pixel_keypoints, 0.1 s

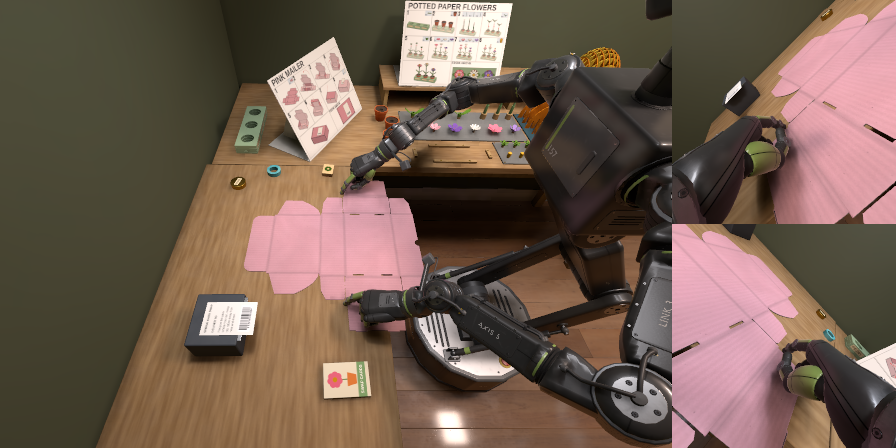R 77 -122 1074, -14 63 76, -97 9 -24, 0, tips 33 78 95, 29 108 122, 5 40 64, -9 38 59, -22 37 54. L 82 226 788, -18 61 78, 97 25 2, 0, tips 33 -78 95, 29 -108 122, 6 -40 64, -10 -38 59, -22 -37 55. Base. Camera 1533, 2 -63 -77

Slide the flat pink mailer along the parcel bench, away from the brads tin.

R527402497522443498517443497t500500500i499498501m500500500r500500500l500500500 L551567513539603512532599511t500499500i500500499m500500500l500500501 B500500500
